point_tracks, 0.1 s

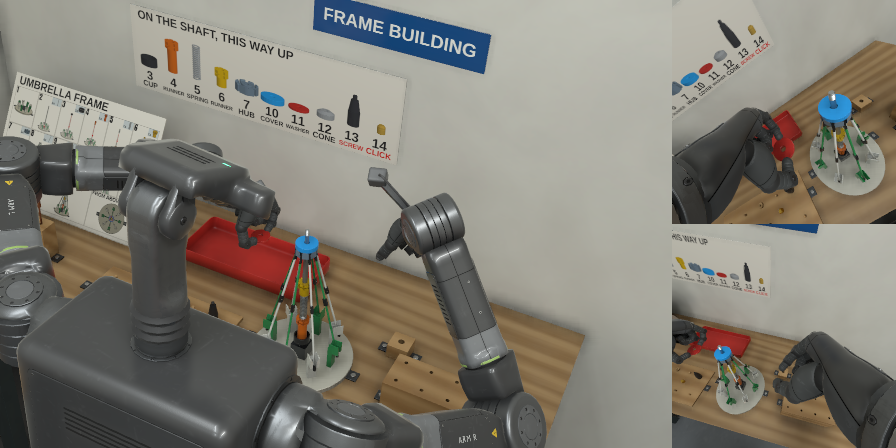R 83 41 1415, -48 52 70, 52 -48 71, 5, tips 15 32 124, 16 61 125, 6 43 74, -10 41 66, -22 40 59. L -139 29 1619, 7 85 52, -52 47 -71, 18, tips 17 -23 107, 17 -68 107, 6 -45 63, -10 -43 56, -22 -42 51. Base. Camera 1247, 6 -80 -59
0: (427.3, 208.5, 1.331)
1: (382.4, 252.0, 1.406)
2: (389.6, 244.3, 1.424)
3: (0.015, 0.032, 0.124)
4: (0.016, 0.061, 0.125)
5: (0.006, 0.043, 0.074)
6: (-0.010, 0.041, 0.066)
7: (-0.022, 0.040, 0.059)
10: (252.0, 182.1, 1.557)
11: (253.8, 243.9, 1.606)
12: (265.7, 233.9, 1.632)
13: (0.017, -0.023, 0.107)
14: (0.017, -0.068, 0.107)
15: (0.006, -0.045, 0.063)
16: (-0.010, -0.043, 0.056)
17: (-0.022, -0.042, 0.051)
base: (0.000, 0.000, 0.000)

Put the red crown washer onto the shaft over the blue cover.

0: (427.3, 208.3, 1.330)
1: (382.3, 251.8, 1.406)
2: (389.7, 244.1, 1.424)
3: (0.015, 0.033, 0.124)
7: (-0.021, 0.040, 0.059)
10: (272.2, 171.4, 1.522)
11: (276.4, 232.9, 1.576)
12: (283.1, 226.4, 1.593)
13: (0.017, -0.028, 0.104)
14: (0.018, -0.062, 0.105)
17: (-0.022, -0.042, 0.052)
